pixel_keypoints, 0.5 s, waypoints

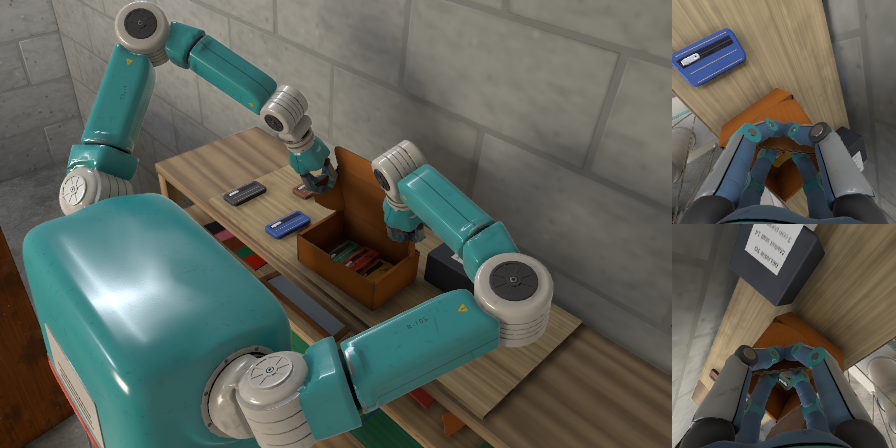R 140 17 1112, 18 50 85, -81 57 -16, 2, tips 0 -8 122, 8 0 123, 0 8 123, -9 0 122. L -26 -84 1242, 33 59 74, 41 -79 46, 4, tips 0 8 122, 8 0 123, 0 -9 122, -9 0 123. Base. Camera 853, 3 -80 -60

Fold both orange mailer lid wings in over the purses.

R556466494570516489561521492t500509495i483500490m500484490r515500491 L474379502496435498493444500t500493496i489501494m502510495r511501494
